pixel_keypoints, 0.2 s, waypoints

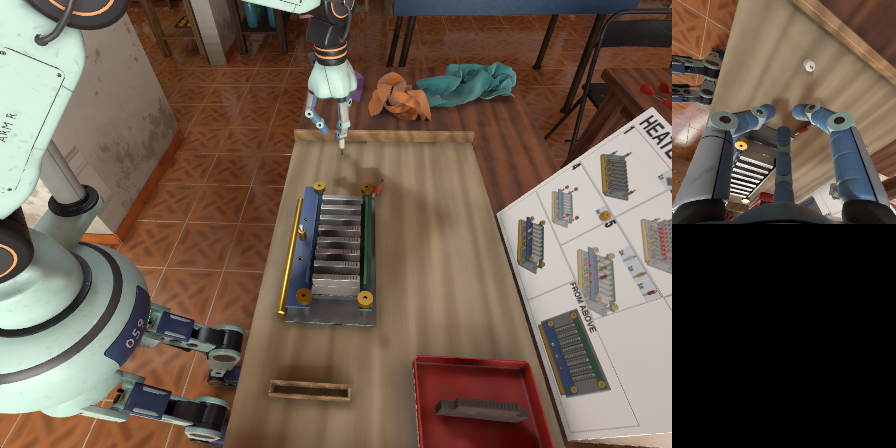R -3 -209 730, 4 64 77, 100 3 -7, 24, tips 0 -20 147, 17 10 147, -18 10 147. Base. Camera 566, -3 -63 -77

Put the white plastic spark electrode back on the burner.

R501269557494346551513347551t500500500i500500500m500500500 B500500500
